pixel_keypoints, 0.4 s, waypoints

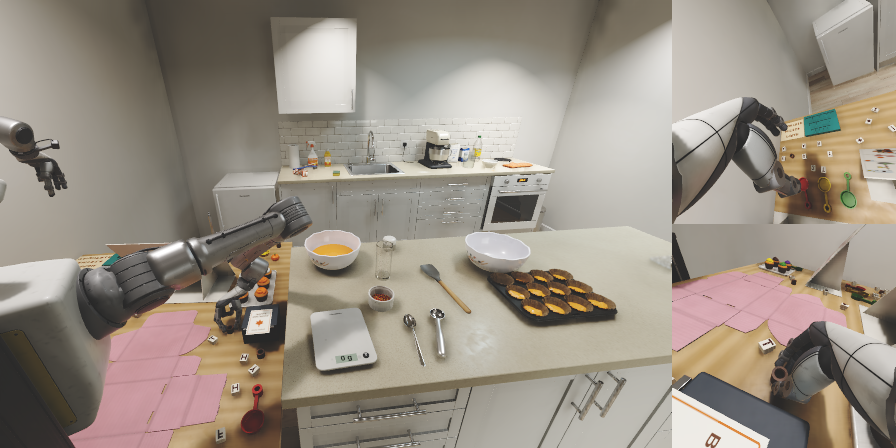R -388 374 1024, 8 100 3, -99 8 -15, 21, tips 15 31 135, 26 68 136, 7 67 136, -11 43 71. L -995 -125 998, 1 91 41, 51 35 -79, 79, tips 11 -3 133, 26 -99 135, 7 -99 135, -11 -43 72. Base. Camera 779, -1 -91 -41

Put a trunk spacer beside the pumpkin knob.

R390579488396628487389629490t501515495i499493497m499495497r500501495 L208395500217453496226441504t500500500i500501500m500500500r500499500 B500500500
